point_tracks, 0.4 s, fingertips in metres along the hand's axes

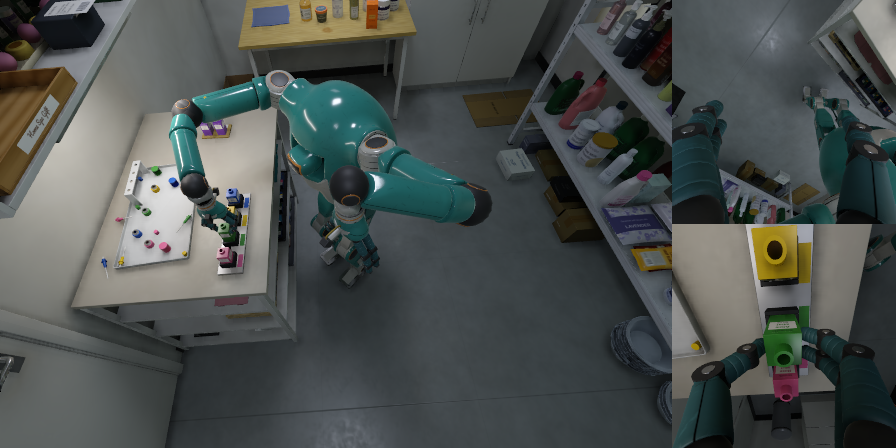R -389 14 1093, 6 52 85, 100 -7 -3, 33, tips 0 -26 145, 12 24 146, -12 24 146. L 35 53 764, 5 52 85, -68 -61 41, 126, tips 0 75 145, 12 -74 147, -12 -74 147. Base. Camera 1874, -5 -52 -85
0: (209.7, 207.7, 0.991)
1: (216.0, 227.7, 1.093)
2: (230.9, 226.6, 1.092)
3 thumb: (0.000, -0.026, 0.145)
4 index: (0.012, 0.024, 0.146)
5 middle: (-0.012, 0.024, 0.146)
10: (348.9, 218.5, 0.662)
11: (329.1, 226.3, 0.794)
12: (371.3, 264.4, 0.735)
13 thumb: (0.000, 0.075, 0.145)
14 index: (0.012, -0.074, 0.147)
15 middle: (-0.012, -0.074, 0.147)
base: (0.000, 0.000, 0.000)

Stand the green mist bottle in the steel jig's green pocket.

0: (210.9, 209.4, 0.999)
1: (219.1, 229.0, 1.102)
2: (229.7, 228.2, 1.101)
3 thumb: (0.000, -0.013, 0.141)
4 index: (0.012, 0.014, 0.143)
5 middle: (-0.012, 0.015, 0.144)
10: (348.9, 218.3, 0.662)
11: (329.1, 226.2, 0.794)
12: (371.3, 264.2, 0.734)
